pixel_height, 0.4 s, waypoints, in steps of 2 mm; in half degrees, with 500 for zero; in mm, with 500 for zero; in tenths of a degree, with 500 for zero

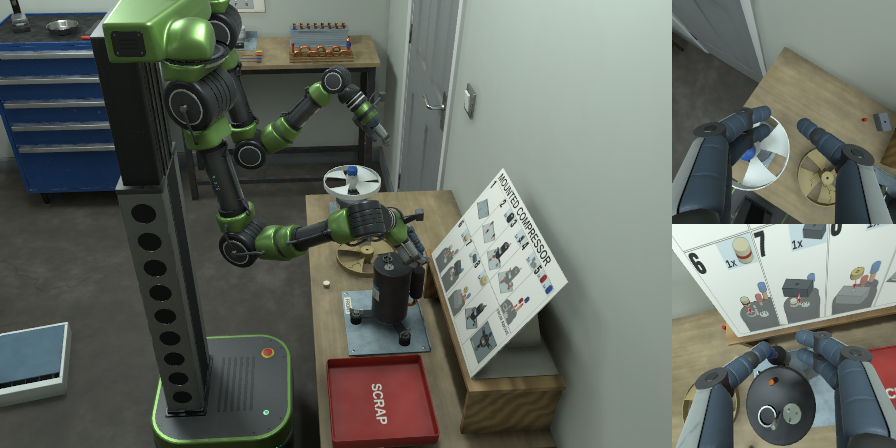R 213 949 1187, 63 77 8, -1 11 -99, 27, tips 0 -23 146, 12 21 147, -12 21 147. L 144 898 1685, 45 85 28, 52 0 -85, 29, tips 0 23 146, 12 -22 146, -12 -22 147. Base. Camera 2017, 0 59 81, 100 -1 0

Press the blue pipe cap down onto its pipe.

R420256528500500500501i500500500m500500500 L380137559500500500501t500500500i500499500m500500500 B500500500
